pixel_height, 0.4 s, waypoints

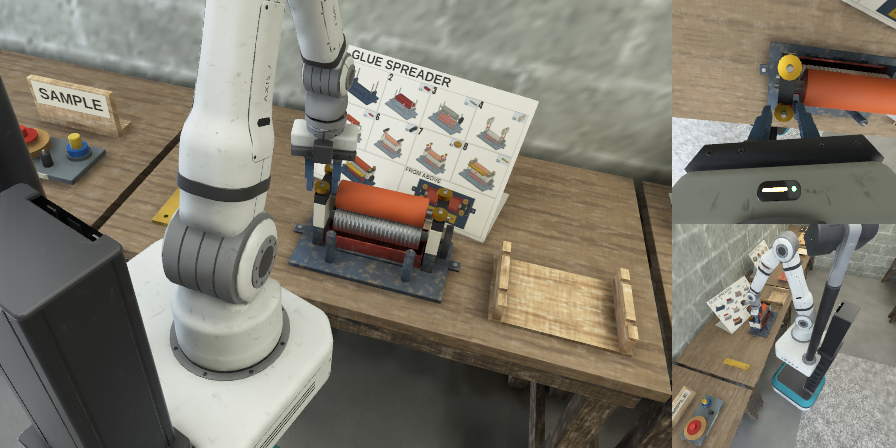R 11 636 810, 0 100 0, 100 0 -8, 35. Base. Camera 794, 4 67 74, 100 -6 0

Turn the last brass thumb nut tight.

R322183158500430500506 B500500500
